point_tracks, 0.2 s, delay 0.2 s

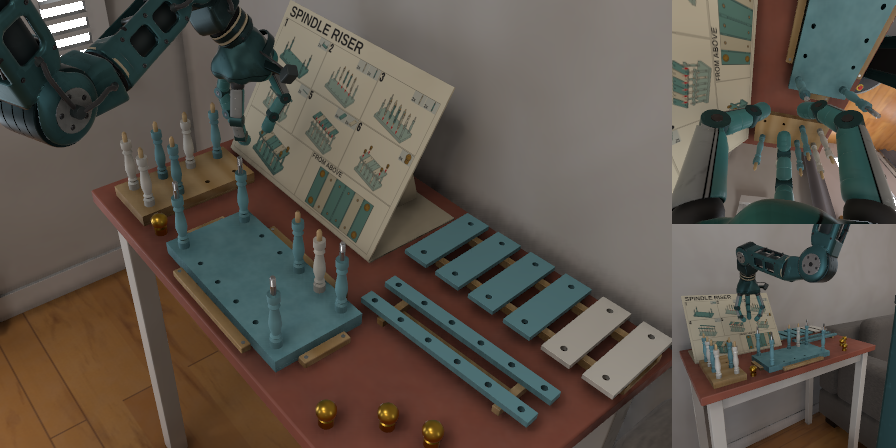R -135 -151 1129, -1 79 62, -94 20 -27, 38, tips 0 -27 152, 23 13 152, -24 14 152. Base. Camera 763, 1 -78 -62
0: (242.9, 54.6, 1.055)
1: (266.4, 123.1, 1.137)
2: (230.4, 129.3, 1.122)
3: (0.000, -0.027, 0.152)
4: (0.023, 0.013, 0.152)
5: (-0.024, 0.014, 0.152)
base: (0.000, 0.000, 0.000)

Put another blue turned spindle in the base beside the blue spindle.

0: (219.7, 33.9, 1.129)
1: (241.6, 97.8, 1.216)
2: (210.2, 106.6, 1.192)
5: (-0.024, 0.013, 0.152)
